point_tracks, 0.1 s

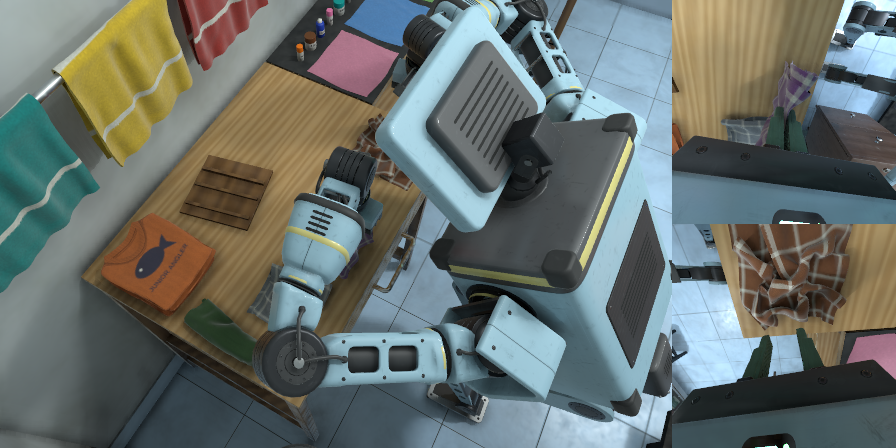R 185 -272 1188, 2 48 88, -93 -30 19, 35. L 27 14 1000, 1 47 88, 86 44 -25, 4. Base. Camera 1811, -2 -48 -88
0: (419.5, 70.1, 1.083)
1: (424.5, 111.0, 1.183)
2: (402.1, 105.0, 1.193)
10: (349.2, 198.9, 0.894)
11: (353.6, 232.6, 0.997)
12: (343.3, 227.3, 1.003)
base: (0.000, 0.000, 0.000)

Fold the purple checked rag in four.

0: (419.4, 70.1, 1.083)
1: (424.4, 111.0, 1.183)
2: (402.1, 104.9, 1.193)
10: (352.1, 200.3, 0.893)
11: (356.3, 234.0, 0.995)
12: (345.7, 228.4, 1.001)
